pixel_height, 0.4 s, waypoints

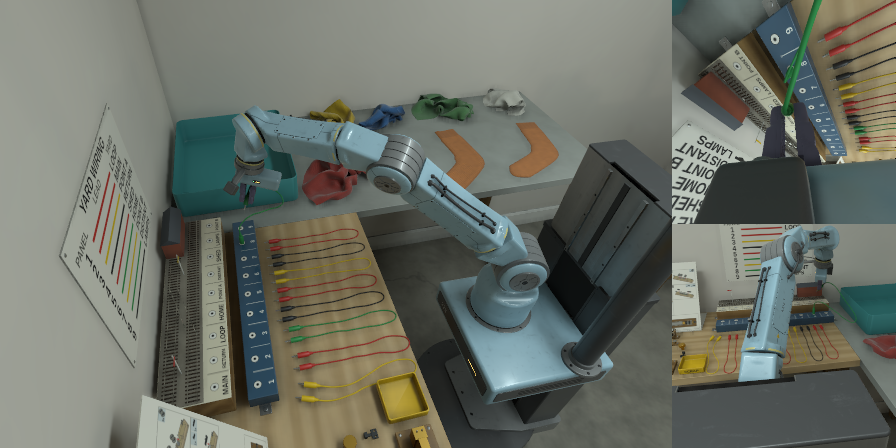R -225 688 813, -24 97 -7, 97 24 -7, 10. Base. Camera 865, 0 69 72, 100 0 0

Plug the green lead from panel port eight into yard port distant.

R230211179519424506490
